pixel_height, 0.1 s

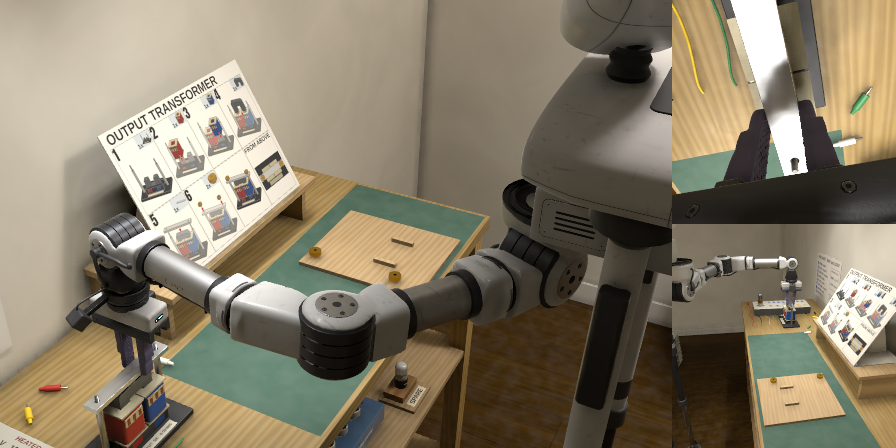R -308 877 1019, 0 100 0, -88 0 47, 25. Base. Camera 1016, 0 52 85, 100 0 0

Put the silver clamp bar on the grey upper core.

R137363134500500500489 B500500500
